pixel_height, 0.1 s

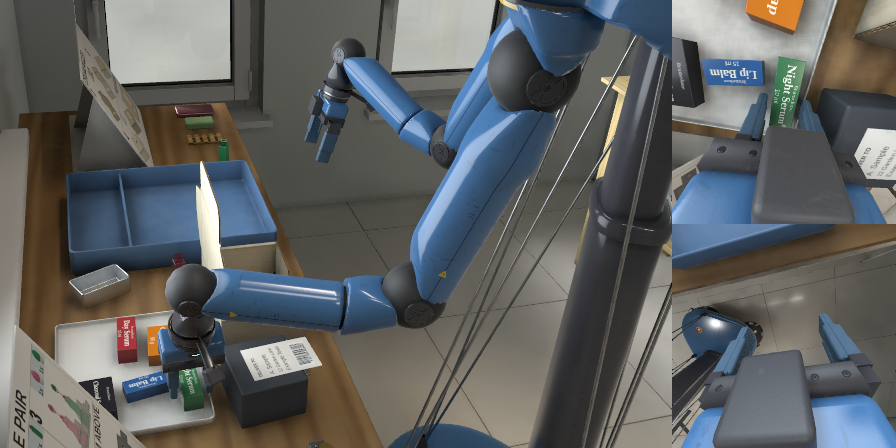R 8 784 1651, -25 97 -7, -27 0 96, 94. L -176 892 964, -7 98 19, 94 0 33, 46. Base. Camera 925, 3 51 86, 100 -7 0

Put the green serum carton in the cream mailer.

R316146141 L190385030500500500500 B500500500
